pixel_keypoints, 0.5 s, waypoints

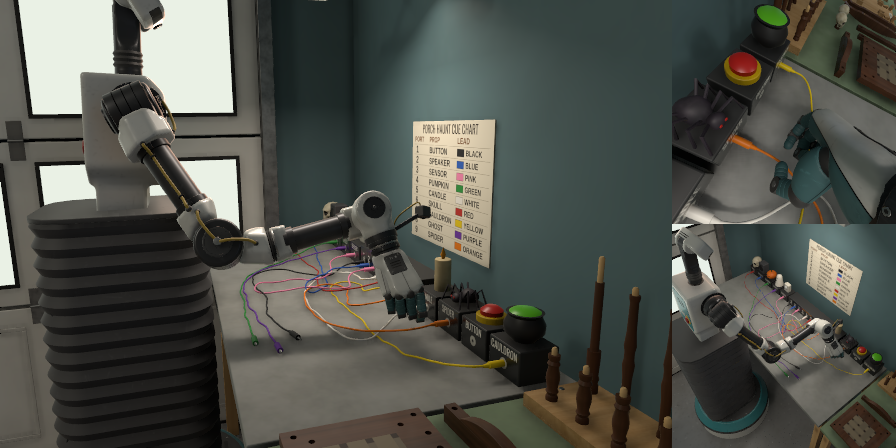R 152 181 1005, 20 88 44, 28 38 -88, 9, tips 17 30 107, 18 64 108, 6 43 74, -10 40 65, -21 39 59. Base. Camera 419, -2 -98 -19

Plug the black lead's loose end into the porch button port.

R563559494571631493576645487t500498500i500500500m500500500r500501499l499500499 B500500501
